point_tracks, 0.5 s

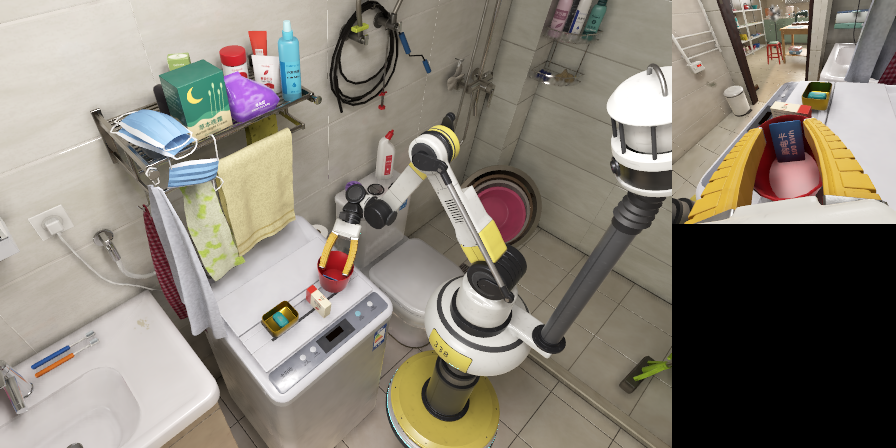R -8 150 1402, -32 92 -23, -95 -29 15, 58. Camera 2076, 0 -70 -71
0: (344.3, 235.2, 1.430)
1: (344.3, 273.7, 1.396)
2: (321.1, 266.3, 1.407)

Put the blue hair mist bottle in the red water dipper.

0: (348.3, 219.8, 1.413)
1: (350.4, 258.9, 1.379)
2: (323.0, 250.3, 1.392)
